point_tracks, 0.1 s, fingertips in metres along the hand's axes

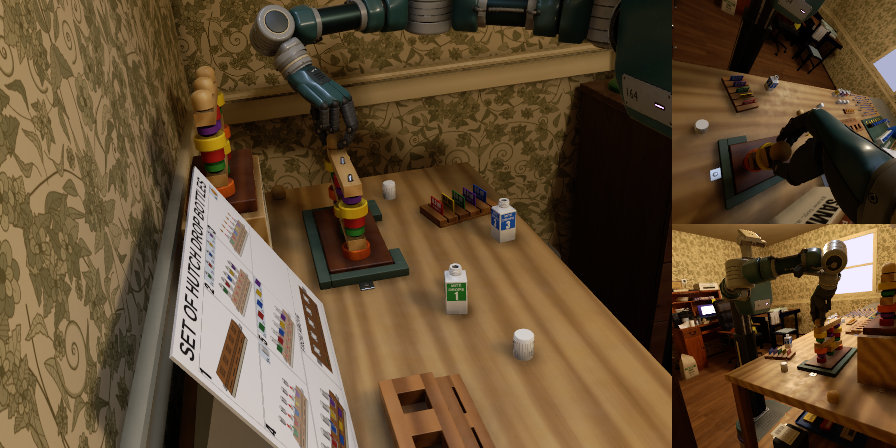R -2 -156 1170, 9 89 45, 83 19 -53, 25, tips 15 27 124, 23 67 125, 6 66 124, -10 40 62, -21 39 56. Base. Camera 572, -10 -89 -45
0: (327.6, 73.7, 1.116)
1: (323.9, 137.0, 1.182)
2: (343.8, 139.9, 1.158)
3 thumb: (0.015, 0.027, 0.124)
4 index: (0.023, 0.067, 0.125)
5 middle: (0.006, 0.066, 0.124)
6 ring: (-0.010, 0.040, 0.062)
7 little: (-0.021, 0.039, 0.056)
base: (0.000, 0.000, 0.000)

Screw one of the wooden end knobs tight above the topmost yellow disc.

0: (328.2, 73.4, 1.115)
1: (328.1, 136.9, 1.179)
2: (339.6, 139.7, 1.160)
3 thumb: (0.017, 0.045, 0.119)
4 index: (0.022, 0.058, 0.123)
5 middle: (0.006, 0.059, 0.122)
6 ring: (-0.010, 0.040, 0.060)
7 little: (-0.021, 0.040, 0.055)
